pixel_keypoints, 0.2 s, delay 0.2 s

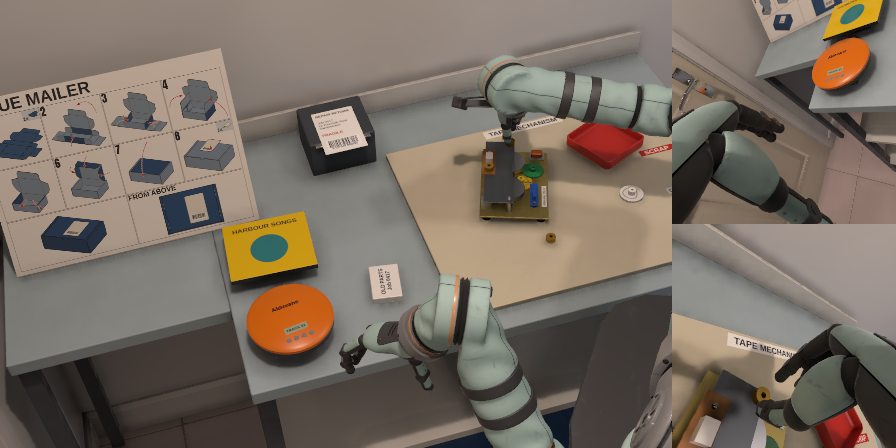R 302 -160 1717, 8 70 71, 36 -69 63, 12, tips 13 22 105, 13 57 105, 6 36 62. L 67 187 1251, 8 70 71, 91 23 -33, 81, tips 13 10 103, 18 -89 104, 3 -89 105. Base. Camera 1222, -8 -70 -71

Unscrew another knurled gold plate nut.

R675288505669380505675359506t500500500i500500500m500500500 L548629500590736500516703500 B500500500
